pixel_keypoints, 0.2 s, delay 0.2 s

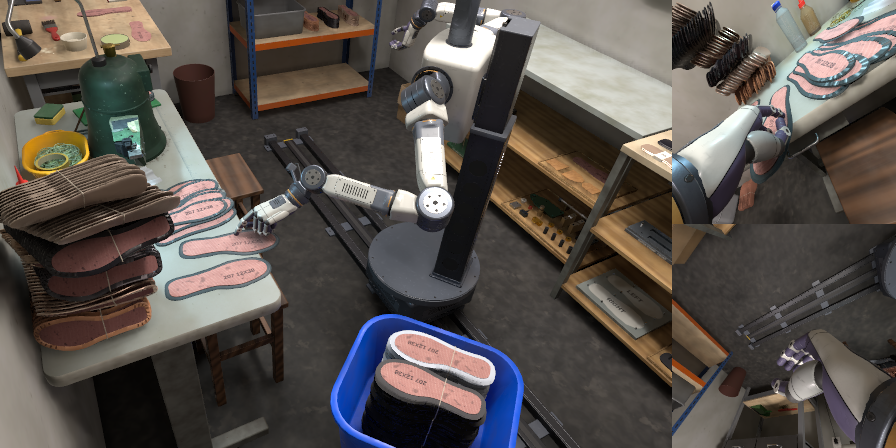R 254 -805 2220, -72 -21 66, 18 87 47, 21, tips 15 29 124, 21 65 126, 4 65 126, -13 66 122, -28 67 109. L -211 31 1424, -33 80 50, 82 -2 57, 0, tips 32 -78 95, 29 -110 121, 5 -40 64, -10 -38 58, -22 -38 55. Base. Camera 1706, 6 -76 -65

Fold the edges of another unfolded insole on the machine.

R580220500557212499558230501t500500500i500500500r500500500l500500500 L435462500427515500420515500t500500500i500502501m500500500r500500500l500500500 B500500500
